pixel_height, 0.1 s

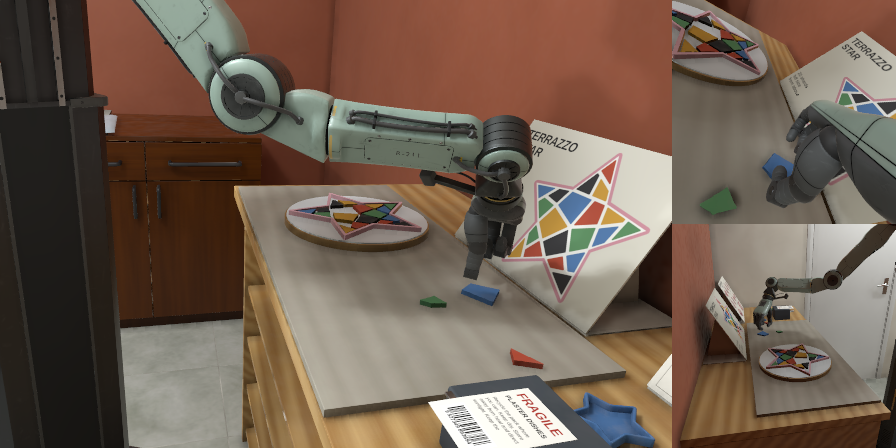R 260 356 817, -1 100 1, 40 -1 91, 29, tips 21 23 129, 22 90 130, 8 52 90, -14 48 79. Base. Camera 409, 2 34 94, 100 -7 0

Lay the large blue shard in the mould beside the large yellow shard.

R484280043499513499500t500500500i500500500m500500499r500500500 B500500500
